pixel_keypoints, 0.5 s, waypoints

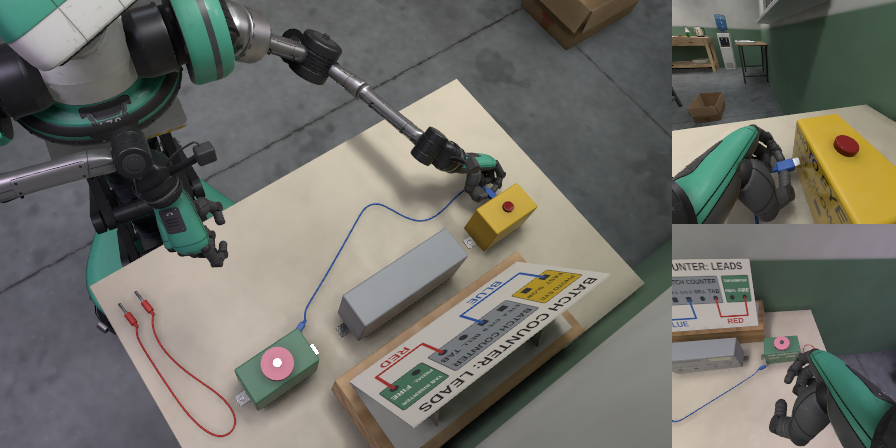R -185 16 986, 36 7 93, 14 98 -13, 13, tips 17 27 107, 18 67 108, 6 43 74, -10 40 66, -21 39 59. L 347 -62 1352, 33 77 55, -79 54 -28, 3, tips 17 -35 106, 18 -60 107, 6 -45 63, -10 -43 56, -22 -42 51. Base. Camera 1202, 8 -41 -91

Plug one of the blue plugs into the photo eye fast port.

R345505500387496500389529500t501500501i500500500m500500500r500500500l500500500 L643397493650464498656458496t505479485i504519489m500501500r500501500l500500500 B500500500
